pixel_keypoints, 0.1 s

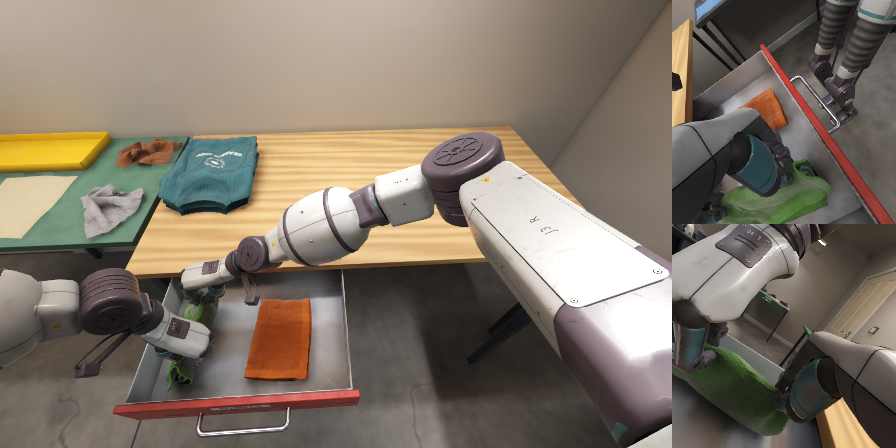R -357 196 736, -37 62 69, -93 -21 -31, 0, tips 24 44 153, 30 66 155, 8 62 155. L -347 306 639, -36 63 69, -93 -19 -32, 2, tips 20 -45 153, 31 -66 155, 7 -67 154. Base. Head 0 49. Camera 1497, 0 -66 -75

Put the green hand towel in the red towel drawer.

R375577509374610507366609506t503537484i499473487m499487492 L358671511351696509358697506t507460482i497524488m500512494 B500500500
